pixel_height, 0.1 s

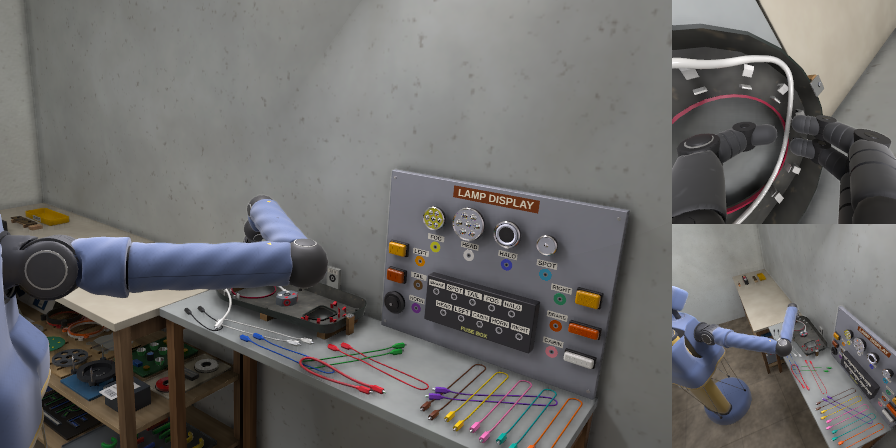R -291 775 1974, -23 83 52, -13 -55 82, 15, tips 0 -20 159, 15 18 160, -15 18 160. Base. Camera 832, 1 28 96, 100 -4 0

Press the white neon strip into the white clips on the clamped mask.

R244276053503504501499t500500500i500500500m500500500 B500500500
